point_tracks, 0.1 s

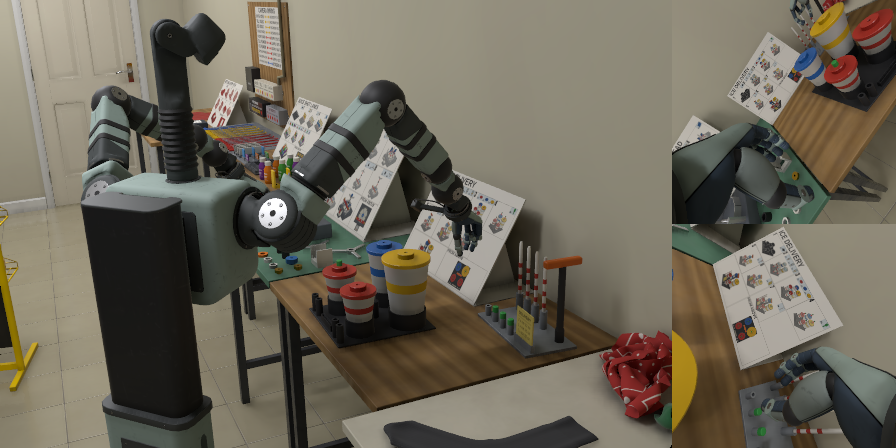R 307 59 1779, 5 95 31, 63 -28 72, 28, tips 13 19 104, 20 60 105, 5 60 105, -8 34 55. L -210 -27 2010, 5 94 33, -97 13 -22, 54, tips 13 -6 104, 18 -72 106, 3 -73 105, -10 -73 102. Base. Camera 813, -5 -95 -31
0: (463.8, 199.6, 1.741)
1: (458.5, 250.9, 1.761)
2: (468.9, 244.9, 1.796)
3: (0.013, 0.019, 0.104)
4: (0.020, 0.060, 0.105)
5: (0.005, 0.060, 0.105)
6: (-0.008, 0.034, 0.055)
10: (253.2, 170.1, 1.970)
11: (243.5, 214.8, 2.002)
12: (270.7, 211.3, 2.018)
13: (0.013, -0.006, 0.104)
14: (0.018, -0.072, 0.106)
15: (0.003, -0.073, 0.105)
16: (-0.010, -0.073, 0.102)
base: (0.000, 0.000, 0.000)

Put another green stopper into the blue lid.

0: (478.5, 216.3, 1.743)
1: (472.8, 267.2, 1.764)
2: (483.6, 260.9, 1.798)
5: (0.005, 0.059, 0.105)
10: (253.1, 170.1, 1.970)
11: (243.4, 214.8, 2.002)
12: (270.6, 211.4, 2.018)
14: (0.018, -0.073, 0.106)
16: (-0.010, -0.072, 0.102)
